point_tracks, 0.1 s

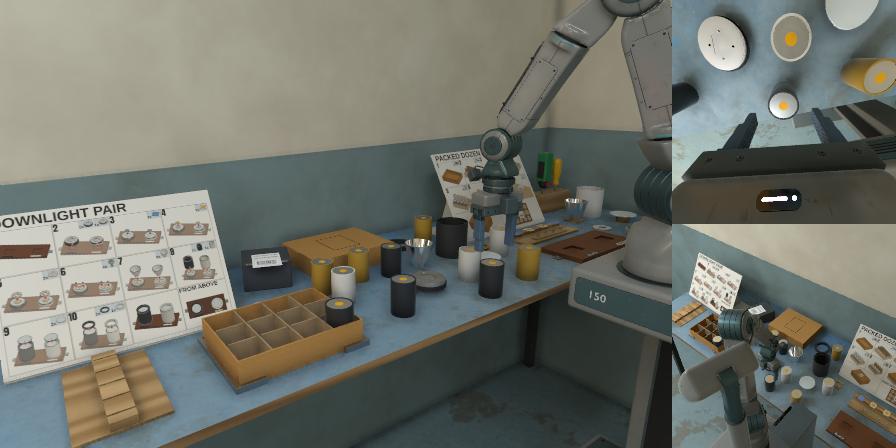R 361 43 1070, 2 96 26, 90 -13 41, 78. Base. Camera 469, -3 -96 -27
0: (496.8, 190.4, 1.039)
1: (476.4, 245.3, 1.050)
2: (509.4, 238.9, 1.090)
base: (0.000, 0.000, 0.000)

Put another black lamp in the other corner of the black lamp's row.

0: (497.5, 194.2, 1.044)
1: (477.5, 248.9, 1.055)
2: (510.3, 242.2, 1.095)
